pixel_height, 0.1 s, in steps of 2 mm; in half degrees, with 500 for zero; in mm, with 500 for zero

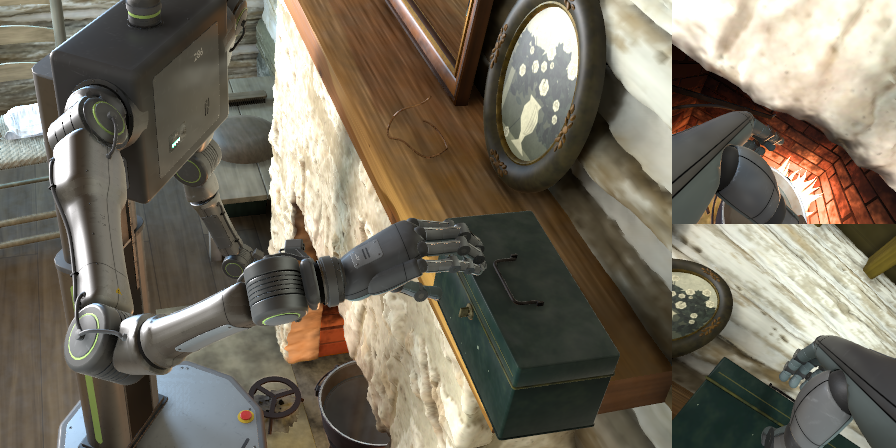R 212 835 939, 84 51 19, 50 -86 13, 65, tips 18 14 148, 25 97 149, 5 97 149, -15 98 145, -33 100 130. L 67 1727 1774, 58 36 -73, -79 0 -62, 114, tips 18 13 147, 25 -124 148, 5 -124 149, -15 -125 145, -33 -123 122. Camera 2388, 4 63 78, 100 -7 0

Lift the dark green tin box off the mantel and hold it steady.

R437287768505500480501t500500500i500500500m500500500r500500500l500499500 L317305331500500500500
